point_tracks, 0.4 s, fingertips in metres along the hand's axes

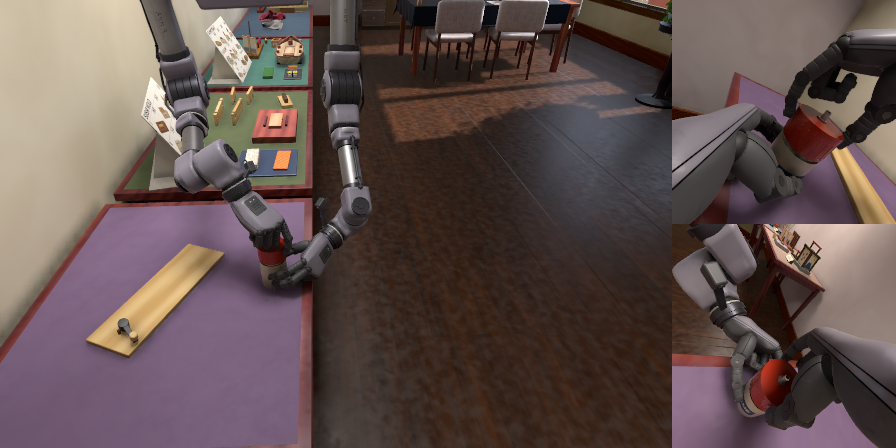R -147 53 966, 0 81 58, 85 30 -43, 41, tips 13 8 124, 24 82 125, 5 45 63, -12 43 56, -28 40 51. L -141 104 1010, -92 35 17, -7 -57 82, 54, tips 15 -14 124, 24 -83 125, 5 -83 126, -12 -43 56, -28 -40 51. Base. Camera 706, -1 -82 -58
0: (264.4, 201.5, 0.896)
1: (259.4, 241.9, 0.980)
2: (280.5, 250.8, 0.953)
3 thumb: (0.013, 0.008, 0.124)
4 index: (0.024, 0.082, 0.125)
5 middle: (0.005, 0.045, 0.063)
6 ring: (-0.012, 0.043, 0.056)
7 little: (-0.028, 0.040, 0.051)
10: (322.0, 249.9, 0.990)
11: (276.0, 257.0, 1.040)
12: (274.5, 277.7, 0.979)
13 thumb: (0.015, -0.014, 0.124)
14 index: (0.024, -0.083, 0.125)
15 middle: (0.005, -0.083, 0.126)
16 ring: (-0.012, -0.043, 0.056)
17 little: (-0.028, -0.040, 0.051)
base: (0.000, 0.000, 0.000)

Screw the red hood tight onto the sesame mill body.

0: (265.3, 201.2, 0.898)
1: (255.5, 244.7, 0.972)
2: (285.8, 247.7, 0.962)
3 thumb: (0.016, 0.000, 0.124)
4 index: (0.025, 0.091, 0.125)
5 middle: (0.005, 0.043, 0.070)
6 ring: (-0.012, 0.041, 0.062)
7 little: (-0.028, 0.039, 0.055)
10: (322.0, 249.9, 0.989)
11: (275.9, 259.0, 1.034)
12: (274.7, 275.6, 0.985)
13 thumb: (0.021, -0.060, 0.108)
14 index: (0.022, -0.058, 0.121)
15 middle: (0.004, -0.060, 0.120)
17 little: (-0.027, -0.039, 0.051)
